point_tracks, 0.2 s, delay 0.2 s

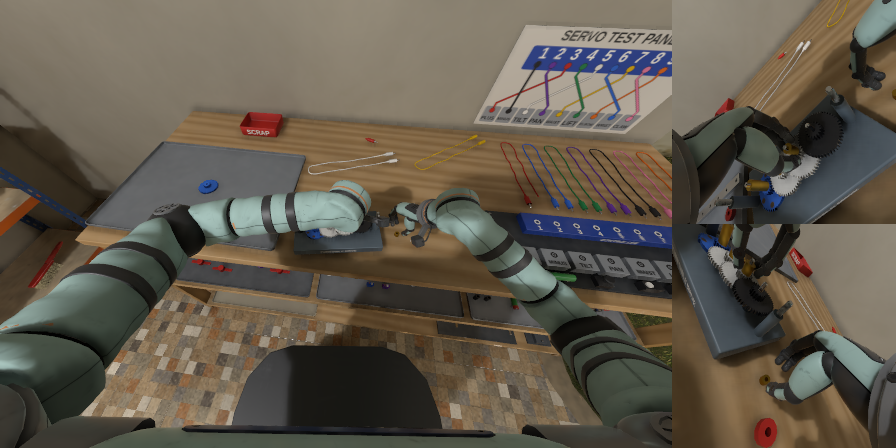R 175 10 618, 0 56 83, -47 -73 50, 25, tips 12 21 104, 20 58 105, 5 58 105. L 23 -10 591, 0 57 82, 5 82 -57, 15, tips 13 -25 104, 20 -54 105, 5 -52 105. Base. Head 1 48. Camera 553, 0 -57 -82
0: (410.6, 198.1, 0.518)
1: (403.4, 232.7, 0.606)
2: (393.5, 220.6, 0.629)
3: (0.012, 0.021, 0.104)
4: (0.020, 0.058, 0.105)
5: (0.005, 0.058, 0.105)
10: (345.6, 187.3, 0.492)
11: (344.4, 224.7, 0.581)
12: (343.4, 213.8, 0.601)
13: (0.013, -0.025, 0.104)
14: (0.020, -0.054, 0.105)
15: (0.005, -0.052, 0.105)
base: (0.000, 0.000, 0.000)
head: (0.013, 0.837)

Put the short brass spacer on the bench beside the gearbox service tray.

0: (410.6, 198.1, 0.519)
1: (403.5, 232.8, 0.607)
2: (393.5, 220.6, 0.629)
3: (0.013, 0.020, 0.105)
4: (0.020, 0.059, 0.105)
5: (0.005, 0.059, 0.105)
10: (345.6, 187.3, 0.492)
11: (344.3, 223.0, 0.583)
12: (343.5, 215.4, 0.597)
13: (0.013, -0.029, 0.104)
14: (0.020, -0.046, 0.105)
15: (0.005, -0.048, 0.105)
